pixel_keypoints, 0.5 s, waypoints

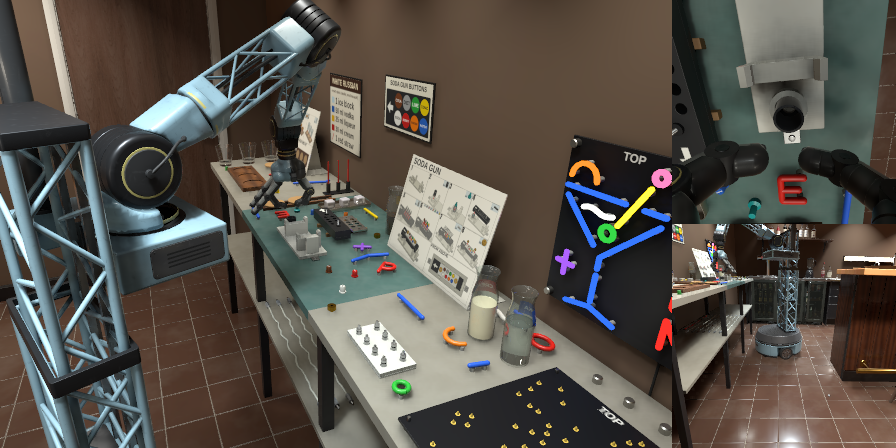R -154 -60 1666, 3 90 44, -97 13 -20, 24, tips 0 -25 158, 30 125 157, 0 22 160, -30 125 157. Base. Camera 1554, 0 -93 -37

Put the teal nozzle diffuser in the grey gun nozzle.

R457406580462452575454455573t500503500i500500500m500495499r500499501
